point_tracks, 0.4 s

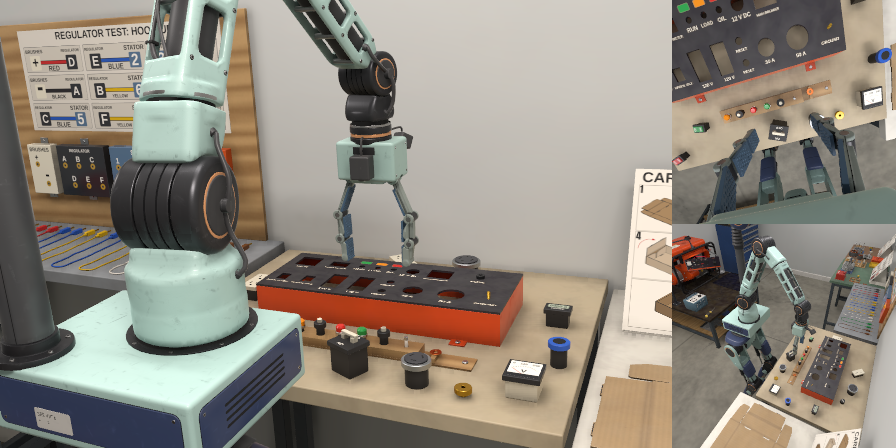R 66 44 1150, 7 96 28, 90 6 -44, 90. Base. Camera 560, -6 -96 -28
0: (372.2, 177.5, 1.117)
1: (344.9, 248.0, 1.174)
2: (408.6, 253.6, 1.126)
base: (0.000, 0.000, 0.000)

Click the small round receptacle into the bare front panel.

0: (403.9, 233.6, 1.062)
1: (382.3, 305.4, 1.115)
2: (433.4, 312.1, 1.077)
